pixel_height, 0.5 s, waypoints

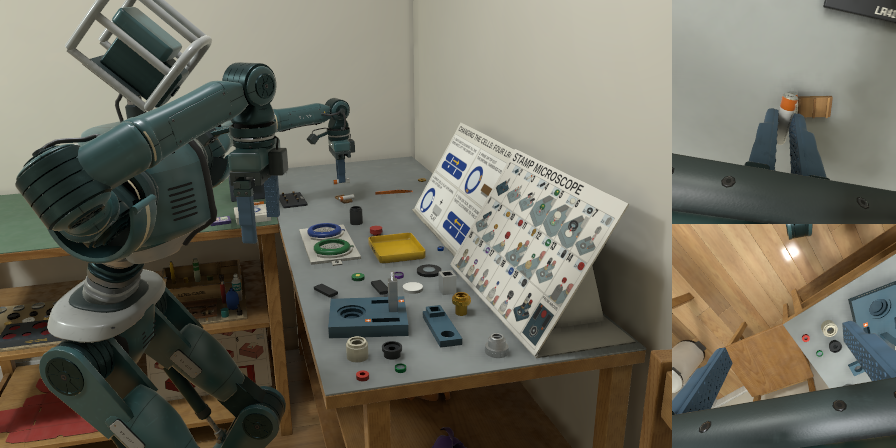R -132 328 952, 0 100 -1, 20 1 98, 110. L -13 533 1917, 1 100 0, -18 0 98, 13. Base. Camera 616, -2 33 94, 100 5 0

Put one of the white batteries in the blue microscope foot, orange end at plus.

R261220288 L344189082499570501496
